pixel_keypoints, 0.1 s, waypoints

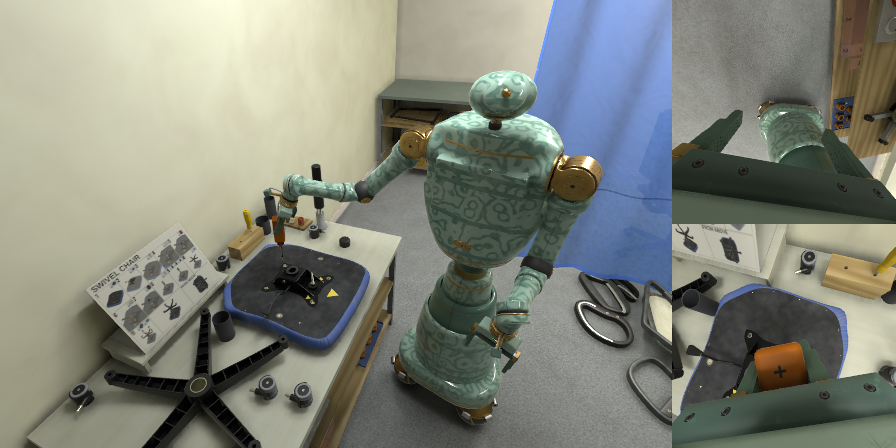R -237 17 1464, -40 78 48, -11 -56 82, 42. L 451 392 1097, -7 76 65, -72 -49 49, 110. Base. Camera 1745, -5 -82 -57

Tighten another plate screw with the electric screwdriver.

R450469500440511503440500496 L663659501629673500669715500 B500500500
